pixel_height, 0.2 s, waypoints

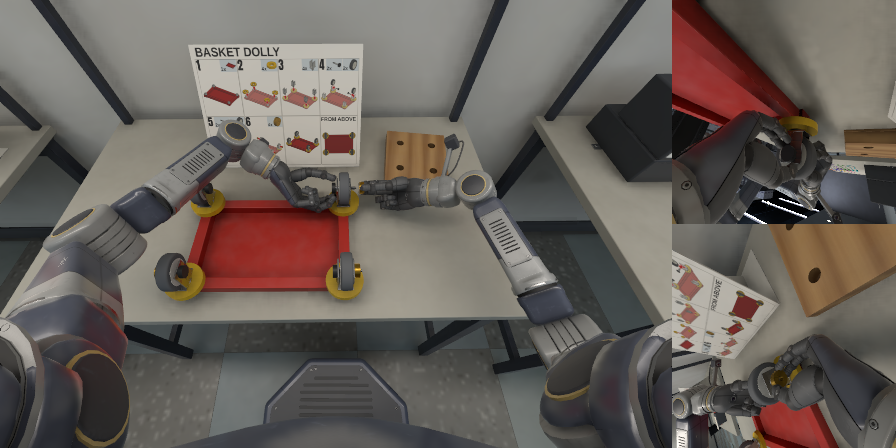R 69 513 431, -100 1 -1, 0 79 61, 19, tips 14 28 124, 24 62 125, 6 61 125, -10 43 56, -22 42 51. L -13 512 429, 100 0 2, -1 -87 50, 31, tips 15 -24 124, 24 -70 125, 6 -70 125, -10 -40 66, -22 -39 59. Base. Head 0 57. Camera 598, 0 84 54, 100 0 0

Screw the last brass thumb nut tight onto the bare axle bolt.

R364187086500500500485t502517495i498490497m500491496r500500500l501499501 L330187086500500500492t500495500i500504500m500504500r500500500l500500499 B500500500
